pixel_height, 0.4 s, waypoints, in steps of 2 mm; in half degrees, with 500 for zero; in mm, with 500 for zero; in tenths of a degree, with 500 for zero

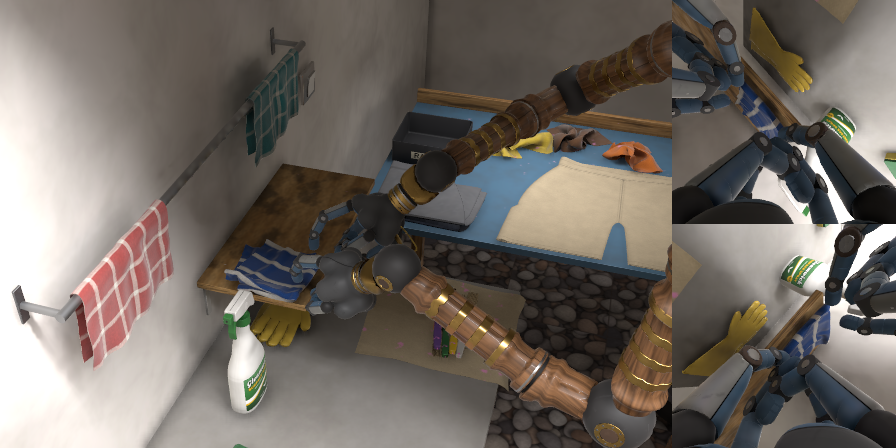R -25 1068 1345, -74 66 -13, -67 -71 23, 24, tips 0 -2 173, -25 0 111, 0 42 179, 18 0 144. L -54 1067 1235, -51 66 55, 67 71 -22, 25, tips 0 2 173, -27 0 110, 0 -43 180, 12 0 139. Base. Camera 2206, -1 59 81, 100 1 0

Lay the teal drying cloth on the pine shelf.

R358227601500500500501t500500499i499500503m500500500r508500490 L331285601500500500499t500500500i501500505m500500500r505500490 B500500500
